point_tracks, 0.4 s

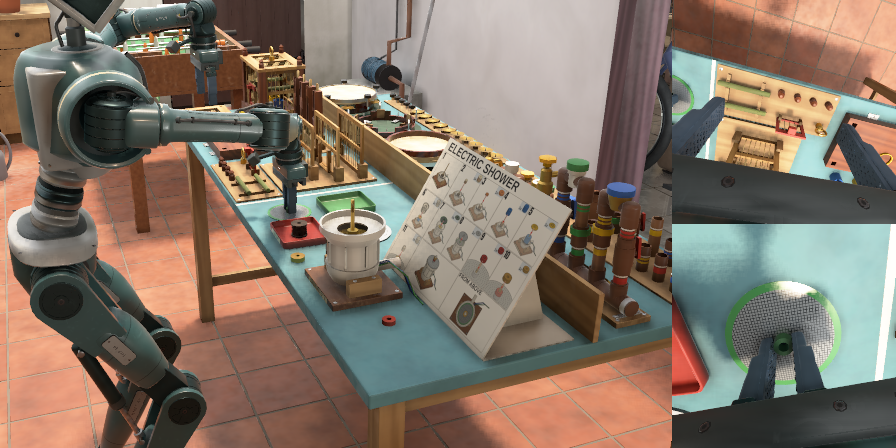R -114 -43 2010, 1 91 42, -41 -38 83, 17. L -334 -335 2085, 0 91 41, -39 -37 84, 110. Base. Camera 791, 0 -91 -41
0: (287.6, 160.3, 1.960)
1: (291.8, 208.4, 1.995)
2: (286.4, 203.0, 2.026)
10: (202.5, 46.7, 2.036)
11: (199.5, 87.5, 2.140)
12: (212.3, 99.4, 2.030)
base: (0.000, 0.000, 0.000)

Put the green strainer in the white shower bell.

0: (287.9, 152.2, 1.946)
1: (290.9, 199.5, 1.988)
2: (288.0, 196.6, 2.005)
10: (202.5, 46.7, 2.036)
11: (199.5, 87.5, 2.139)
12: (212.3, 99.4, 2.030)
